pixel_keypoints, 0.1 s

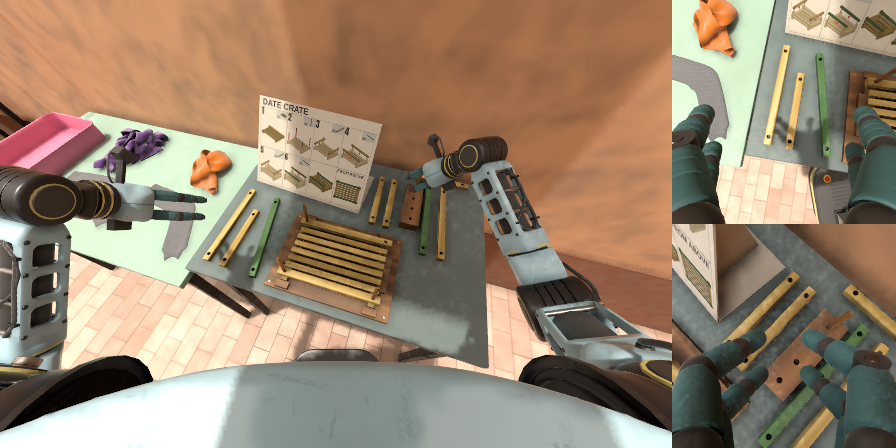R 242 -129 690, -25 6 97, 89 -38 26, 29, tips 19 -22 131, 19 23 131, -19 22 131, -19 -22 131. L -360 -42 509, 8 -4 100, 99 13 -8, 112, tips 19 66 131, 19 -66 131, -19 -66 131, -19 66 131. Base. Head 0 57. Camera 1488, 0 -54 -84

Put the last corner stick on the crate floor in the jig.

R607402550576422550593417543t500500500i500499499m500500500r500499500 L279465500t500500500i500500500r500500500 B500500500
